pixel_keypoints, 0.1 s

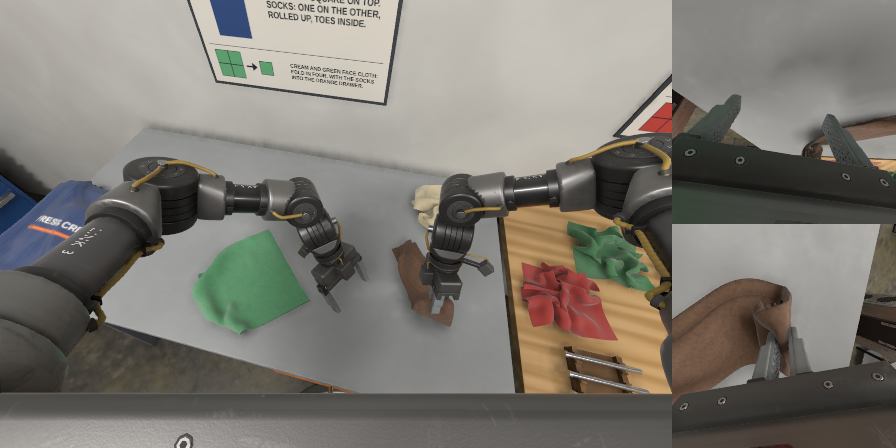R 237 197 684, 0 86 51, -1 51 -86, 12. L 36 172 717, 38 77 51, 67 -61 43, 100. Base. Head 0 54. Camera 1561, 0 -58 -81

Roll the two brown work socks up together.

R605557507594609502597621511 L495549500 E500500
